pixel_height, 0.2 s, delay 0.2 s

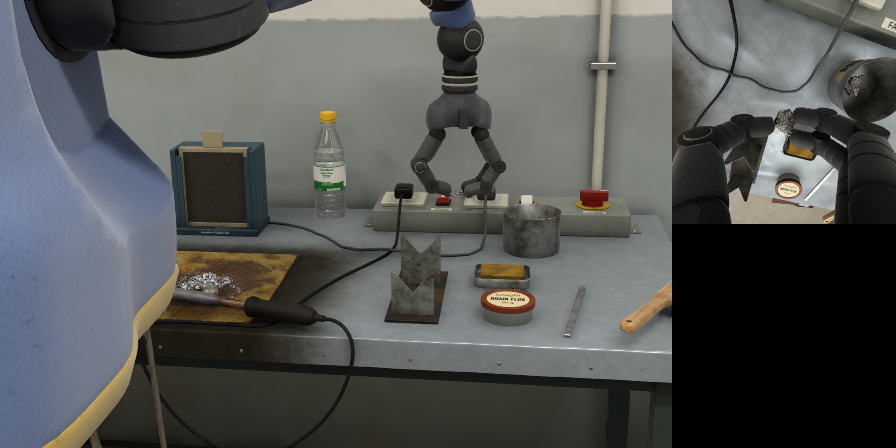R 197 435 1590, -1 100 -1, 100 1 5, 18, tips 0 -22 159, 15 19 160, -15 19 160. Camera 555, -1 29 96, 100 3 0

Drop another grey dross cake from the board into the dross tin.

R506196104501525498496t500502499i500498499m500498499
